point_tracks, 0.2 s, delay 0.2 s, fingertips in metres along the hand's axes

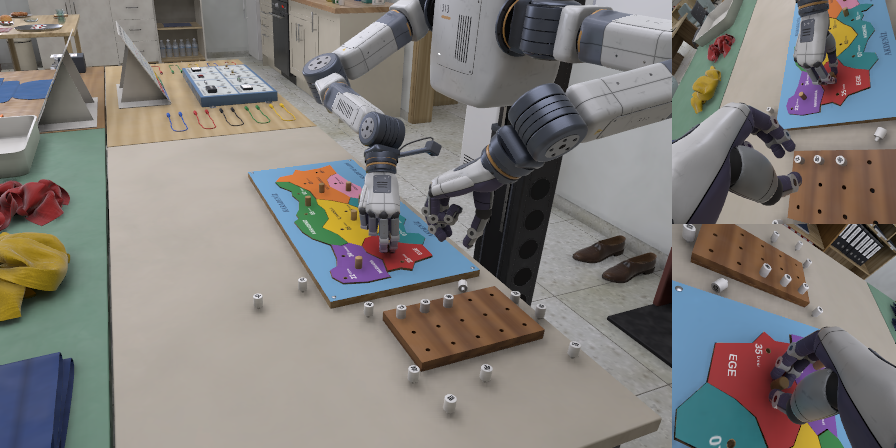R 101 39 1065, 1 90 44, -7 44 -90, 8, tips 15 36 124, 24 59 125, 6 58 125, -11 42 56, -22 42 51. L 179 16 807, -1 89 46, 77 30 -56, 23, tips 15 -28 125, 24 -66 125, 7 -66 125, -10 -40 66, -21 -39 60. Base. Camera 549, 1 -89 -46
0: (388.3, 186.2, 1.013)
1: (386.2, 239.4, 1.078)
2: (386.5, 246.2, 1.053)
3 thumb: (0.015, 0.036, 0.124)
4 index: (0.024, 0.059, 0.125)
5 middle: (0.006, 0.058, 0.125)
6 ring: (-0.011, 0.042, 0.056)
7 little: (-0.022, 0.042, 0.051)
10: (465.1, 157.6, 0.752)
11: (468.7, 238.2, 0.795)
12: (442.6, 229.2, 0.819)
13 thumb: (0.015, -0.028, 0.125)
14 index: (0.024, -0.066, 0.125)
15 middle: (0.007, -0.066, 0.125)
16 ring: (-0.010, -0.040, 0.066)
17 little: (-0.021, -0.039, 0.060)
base: (0.000, 0.000, 0.000)

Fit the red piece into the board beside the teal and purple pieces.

0: (388.7, 180.3, 1.007)
1: (386.5, 232.5, 1.079)
2: (386.9, 242.7, 1.041)
3 thumb: (0.015, 0.028, 0.124)
4 index: (0.024, 0.066, 0.125)
5 middle: (0.006, 0.066, 0.125)
6 ring: (-0.011, 0.041, 0.062)
7 little: (-0.021, 0.040, 0.056)
10: (465.4, 157.6, 0.752)
11: (468.9, 238.2, 0.795)
12: (442.6, 229.1, 0.819)
17 little: (-0.022, -0.040, 0.059)
